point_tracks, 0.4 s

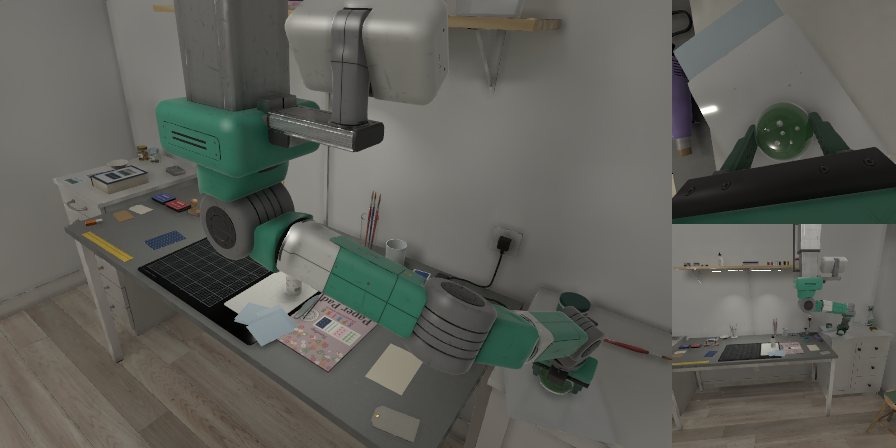R 487 342 915, 24 64 73, 79 30 -53, 69. Base. Camera 811, 3 -89 -46
0: (563.6, 355.3, 0.828)
1: (533.8, 367.6, 0.939)
2: (577.2, 387.8, 0.891)
base: (0.000, 0.000, 0.000)

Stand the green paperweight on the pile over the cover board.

0: (563.4, 356.1, 0.829)
1: (536.0, 369.5, 0.938)
2: (574.5, 387.4, 0.895)
